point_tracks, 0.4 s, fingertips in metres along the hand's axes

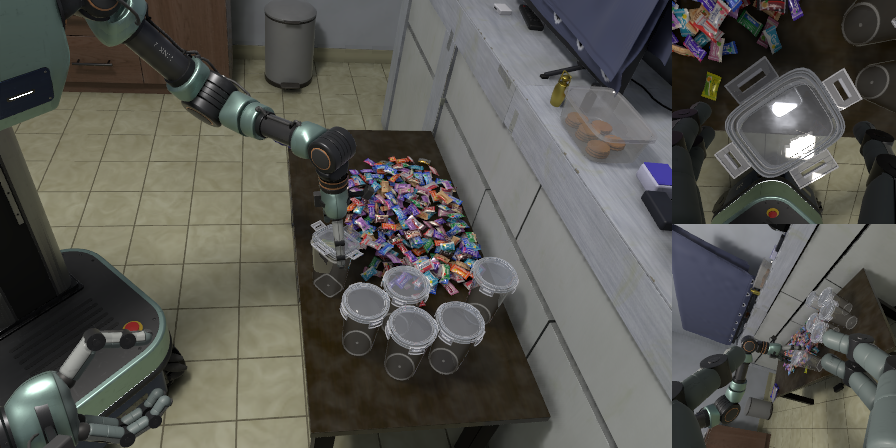R -220 174 629, 78 -27 56, 13 95 27, 66, tips 0 -42 141, 12 41 143, -12 41 143. L 1 30 1166, 3 73 68, 14 67 -73, 126, tips 0 72 146, 12 -71 147, -12 -71 147. Camera 1383, 9 -72 -69
0: (38.5, 417.2, 0.562)
1: (141.1, 337.0, 0.617)
2: (157.5, 400.5, 0.641)
3 thumb: (0.000, -0.042, 0.141)
4 index: (0.012, 0.041, 0.143)
5 middle: (-0.012, 0.041, 0.143)
10: (333.3, 195.1, 1.084)
11: (340.1, 260.9, 1.113)
12: (330.9, 214.8, 1.219)
13 thumb: (0.000, 0.072, 0.146)
14 index: (0.012, -0.071, 0.147)
15 middle: (-0.012, -0.071, 0.147)

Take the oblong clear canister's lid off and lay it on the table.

0: (38.3, 417.0, 0.562)
1: (140.9, 336.6, 0.617)
2: (157.4, 400.5, 0.641)
3 thumb: (0.000, -0.043, 0.141)
4 index: (0.012, 0.041, 0.142)
5 middle: (-0.012, 0.041, 0.142)
10: (333.4, 195.5, 1.085)
11: (339.9, 260.2, 1.116)
12: (331.3, 216.0, 1.218)
13 thumb: (0.000, 0.068, 0.146)
14 index: (0.012, -0.067, 0.147)
15 middle: (-0.012, -0.067, 0.147)
